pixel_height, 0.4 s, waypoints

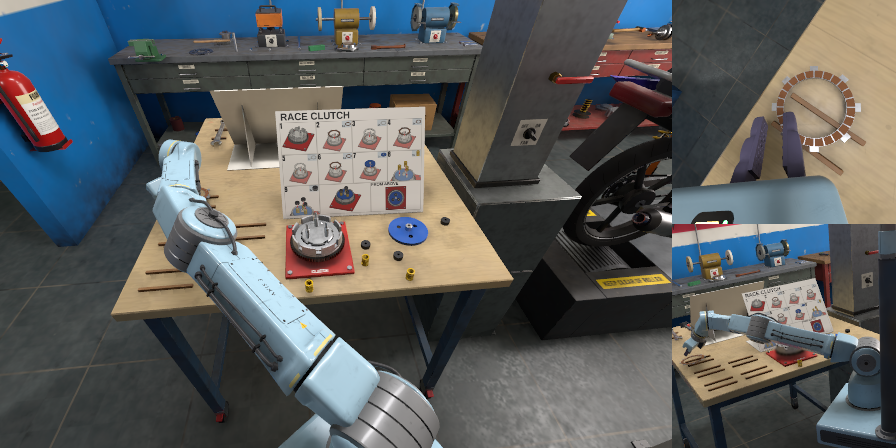R -475 544 759, -49 77 41, 63 -1 77, 19. Head -40 42. Camera 611, 0 67 74, 100 0 0

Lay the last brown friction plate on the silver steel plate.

R172187065501501503500 E501500
